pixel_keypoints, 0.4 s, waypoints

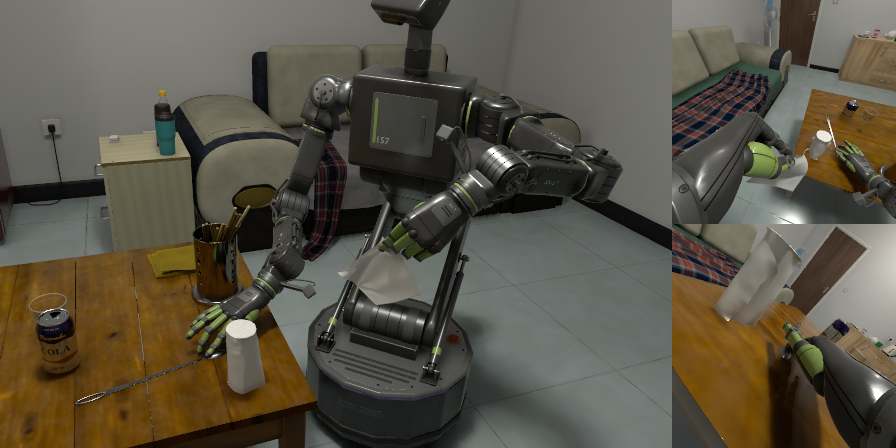R -223 268 1216, -30 95 13, -61 -9 -78, 0, tips 56 104 75, 23 115 120, 4 123 122, -18 145 97, -40 123 85. L 88 37 957, -58 52 63, 54 -33 77, 0, tips 15 -39 125, 18 -52 126, 6 -45 63, -10 -43 56, -22 -42 51. Camera 1323, 5 -90 -43

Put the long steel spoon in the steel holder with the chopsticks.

R434597530425670532415672529t501500500i500505498m500500500r500500500l500500500 L600474500554528502547535498t501487496i501511496m500500500r500500500l501501500
